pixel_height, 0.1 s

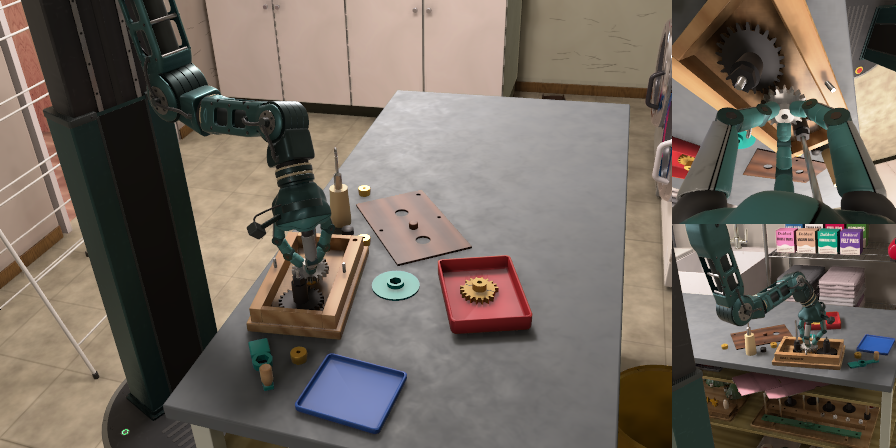R -96 682 1000, 2 99 10, -23 -10 97, 17, tips 0 -15 152, 14 8 152, -16 9 152. Base. Camera 747, -4 52 85, 100 7 0

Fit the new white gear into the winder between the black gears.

R308260064500500500485t499510495i486495493m513491493 B500500500
